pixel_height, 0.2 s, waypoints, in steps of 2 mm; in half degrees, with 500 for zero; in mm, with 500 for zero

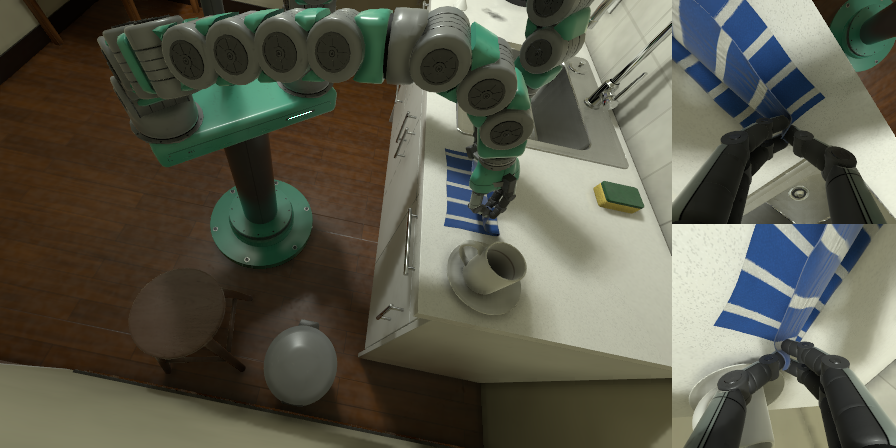R 388 517 337, 38 91 -15, 87 -30 39, 0, tips 0 -3 146, 12 5 148, -12 4 147. L 423 518 540, 0 100 0, -59 0 81, 0, tips 0 7 146, 12 -3 148, -12 -2 147. Camera 1495, 10 87 48, 99 -11 0

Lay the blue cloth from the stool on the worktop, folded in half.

R487210489500500500500t500508496i500492497m500493497 L480140489501501500500t500485493i500513493m500511495
